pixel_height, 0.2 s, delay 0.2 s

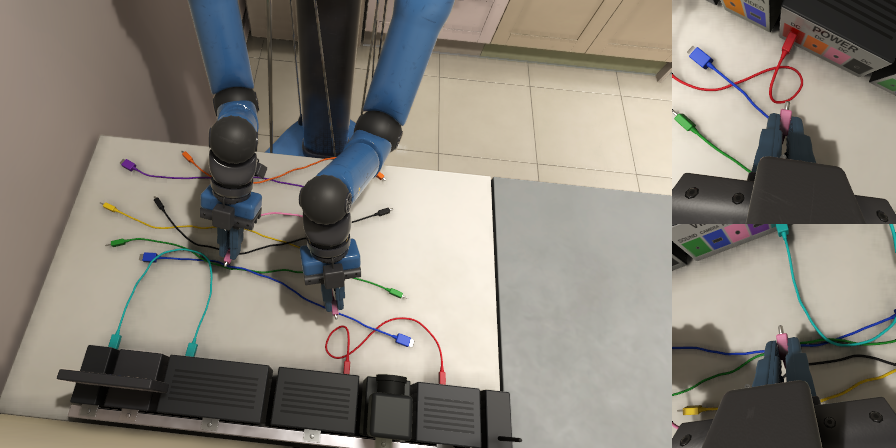R -171 792 298, -13 85 -51, -97 0 25, 10. L 22 800 204, 8 88 -47, -99 0 -17, 10. Base. Camera 888, 3 91 41, 100 -3 0

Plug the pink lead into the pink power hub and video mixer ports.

R230298077508485498490 L319320072504522500490 B500500500
